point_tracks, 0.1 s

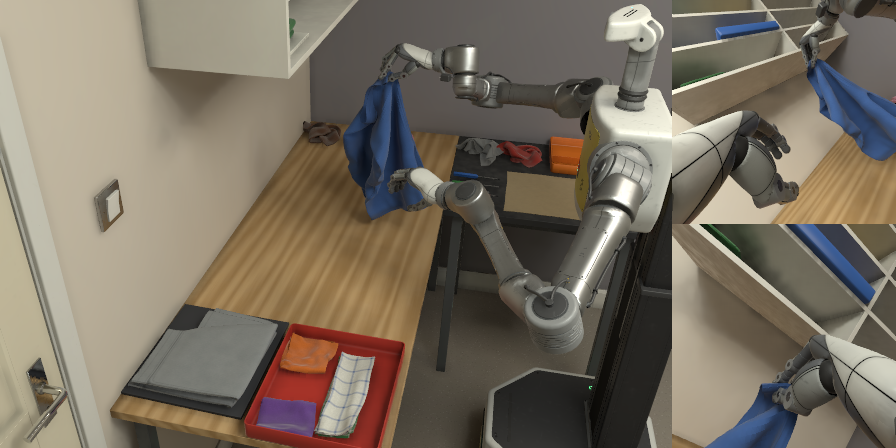R 140 -423 1948, -67 48 57, -67 -73 -18, 0, tips 17 41 134, 26 55 136, 2 53 135, -11 44 128. L 177 -69 1719, -42 39 82, 50 85 -15, 43, tips 14 -21 134, 25 -80 135, 6 -80 135, -11 -81 132. Base. Camera 1195, 0 -85 -53
0: (414.8, 49.0, 1.880)
1: (386.1, 77.9, 1.950)
2: (381.5, 72.5, 1.946)
3: (0.017, 0.041, 0.134)
4: (0.026, 0.055, 0.136)
5: (0.002, 0.053, 0.135)
6: (-0.011, 0.044, 0.128)
10: (430.6, 174.2, 1.621)
11: (411.6, 206.3, 1.714)
12: (398.7, 185.2, 1.724)
13: (0.014, -0.021, 0.134)
14: (0.025, -0.080, 0.135)
15: (0.006, -0.080, 0.135)
16: (-0.011, -0.081, 0.132)
base: (0.000, 0.000, 0.000)

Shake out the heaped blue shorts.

0: (415.4, 42.2, 1.870)
1: (386.5, 71.4, 1.940)
2: (381.9, 66.1, 1.936)
3: (0.023, 0.085, 0.110)
4: (0.018, 0.028, 0.121)
5: (0.006, 0.041, 0.128)
6: (-0.011, 0.047, 0.129)
10: (431.5, 167.1, 1.611)
11: (412.3, 199.8, 1.704)
12: (399.3, 178.5, 1.714)
14: (0.025, -0.081, 0.135)
